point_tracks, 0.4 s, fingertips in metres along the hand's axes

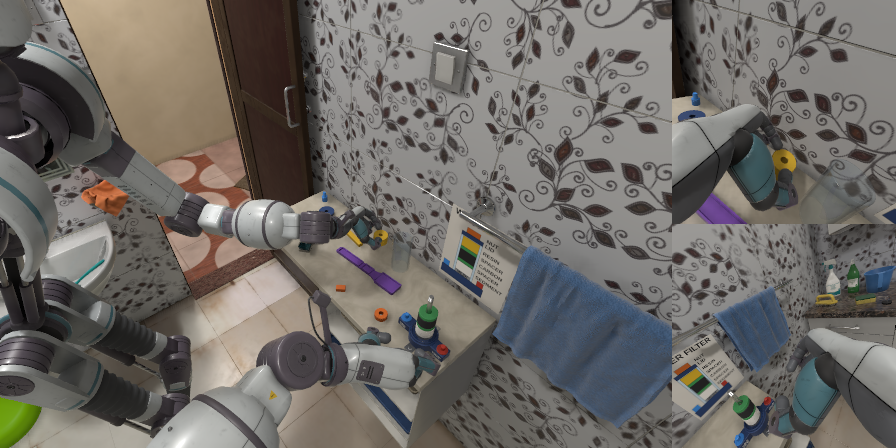R 129 233 713, 42 4 91, 86 31 -41, 29, tips 24 24 134, 24 92 136, 8 54 93. L 137 37 1156, 76 52 38, -8 66 -75, 21, tips 24 -29 134, 26 -86 135, 9 -54 87. Base. Camera 1616, -3 -75 -66
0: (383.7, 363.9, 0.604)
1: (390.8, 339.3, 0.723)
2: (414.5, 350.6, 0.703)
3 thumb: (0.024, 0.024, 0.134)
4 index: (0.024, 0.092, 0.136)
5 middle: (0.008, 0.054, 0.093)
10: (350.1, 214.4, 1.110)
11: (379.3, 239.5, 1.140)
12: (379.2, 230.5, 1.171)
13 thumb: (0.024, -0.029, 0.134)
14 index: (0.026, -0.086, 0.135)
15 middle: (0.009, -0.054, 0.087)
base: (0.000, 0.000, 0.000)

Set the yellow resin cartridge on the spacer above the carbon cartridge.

0: (383.6, 363.9, 0.604)
1: (390.7, 339.4, 0.723)
2: (414.5, 350.8, 0.703)
3 thumb: (0.024, 0.025, 0.134)
4 index: (0.025, 0.091, 0.136)
10: (346.1, 202.2, 1.032)
11: (376.0, 231.7, 1.055)
12: (377.8, 225.7, 1.074)
13 thumb: (0.025, -0.037, 0.131)
14 index: (0.027, -0.077, 0.132)
15 middle: (0.009, -0.054, 0.080)
